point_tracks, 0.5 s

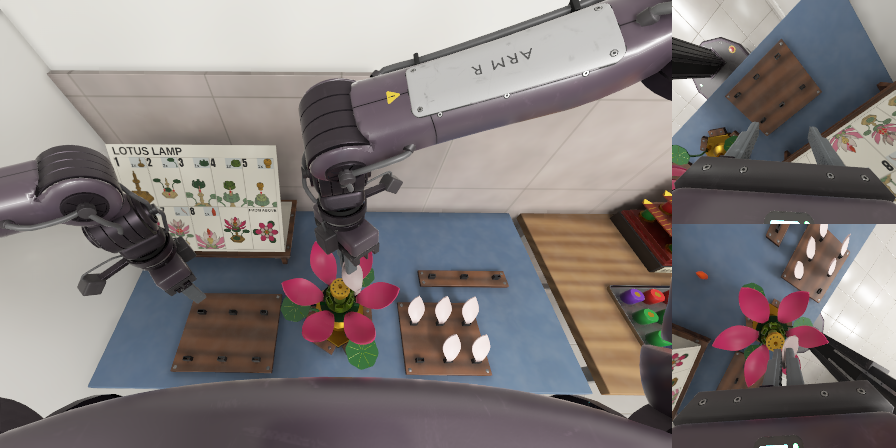R 23 73 481, 9 69 71, 57 55 -61, 6. L -298 119 540, 0 58 81, -68 -59 42, 70. Base. Head 0 54. Camera 740, 0 -58 -81
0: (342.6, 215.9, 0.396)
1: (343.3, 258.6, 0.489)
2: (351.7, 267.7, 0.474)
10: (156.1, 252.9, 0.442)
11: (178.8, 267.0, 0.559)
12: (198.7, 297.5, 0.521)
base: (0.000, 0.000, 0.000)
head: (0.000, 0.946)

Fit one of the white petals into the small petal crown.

0: (295.8, 218.1, 0.439)
1: (307.8, 256.4, 0.533)
2: (315.8, 260.3, 0.523)
10: (155.8, 253.2, 0.442)
11: (178.6, 267.2, 0.559)
12: (198.5, 297.7, 0.521)
head: (0.002, 0.946)
